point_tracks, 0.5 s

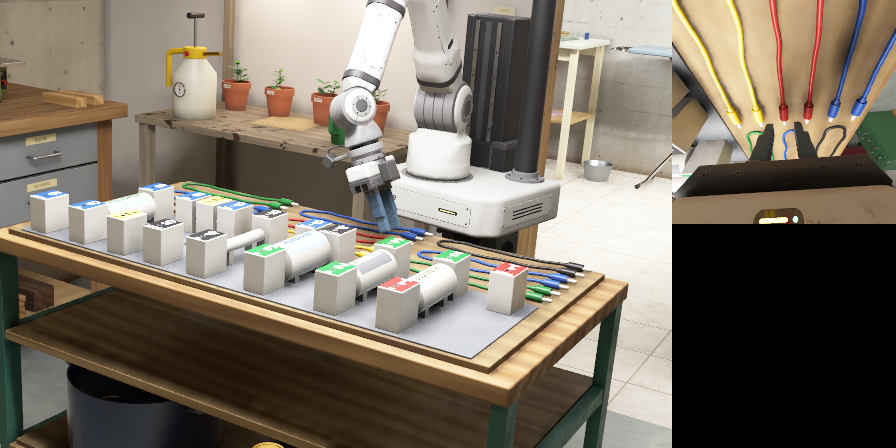R 98 0 1829, 30 95 6, 52 -21 83, 28. Base. Camera 1424, 6 -96 -28
0: (368.5, 161.5, 1.823)
1: (381.6, 225.7, 1.809)
2: (393.8, 220.3, 1.849)
base: (0.000, 0.000, 0.000)

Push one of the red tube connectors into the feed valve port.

0: (367.7, 171.0, 1.830)
1: (380.4, 235.1, 1.816)
2: (392.9, 229.6, 1.856)
